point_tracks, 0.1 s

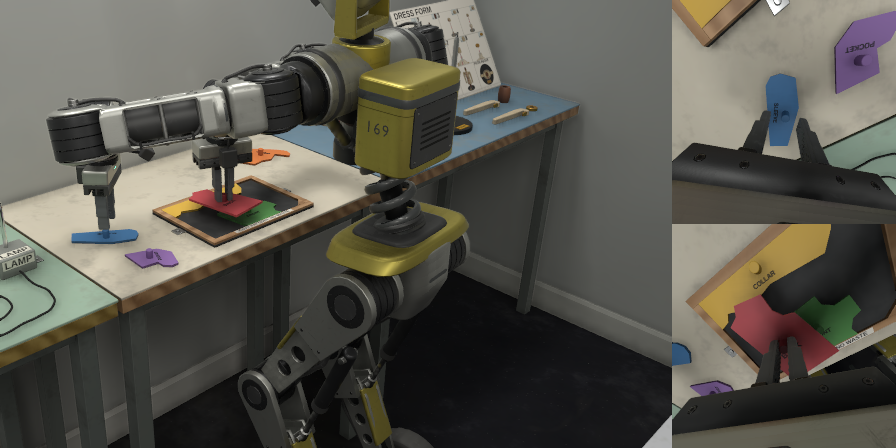R -231 -61 1684, -4 89 45, 89 -17 42, 11. L -447 -12 1595, -4 89 45, 2 45 -89, 37. Base. Camera 767, 4 -89 -45
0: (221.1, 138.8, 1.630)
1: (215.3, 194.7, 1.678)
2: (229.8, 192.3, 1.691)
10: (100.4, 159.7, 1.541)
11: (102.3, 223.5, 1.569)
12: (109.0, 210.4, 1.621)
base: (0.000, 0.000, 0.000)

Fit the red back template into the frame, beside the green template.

0: (209.7, 146.7, 1.611)
1: (206.2, 202.4, 1.662)
2: (216.0, 201.4, 1.668)
10: (98.8, 162.5, 1.540)
11: (100.7, 226.3, 1.568)
12: (107.4, 213.2, 1.620)
